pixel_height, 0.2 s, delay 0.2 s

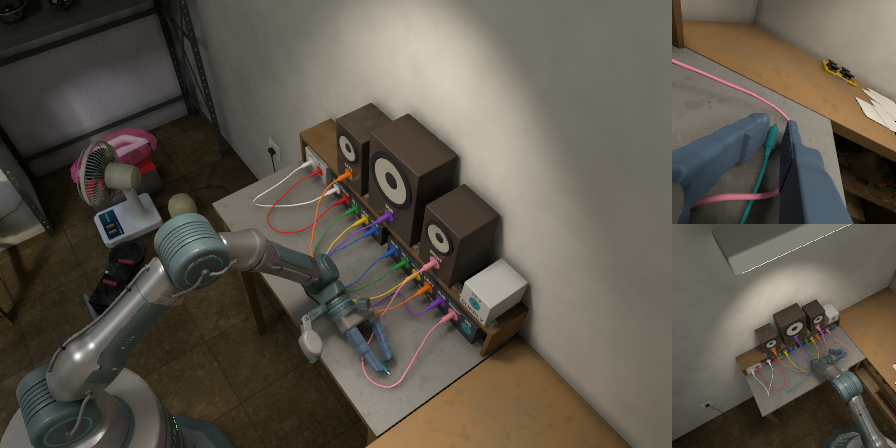R 63 1144 504, 55 37 -75, -76 -14 -63, 18. Base. Camera 1167, -2 78 62, 100 3 0

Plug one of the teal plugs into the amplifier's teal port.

R379365016500499499482 B500500500
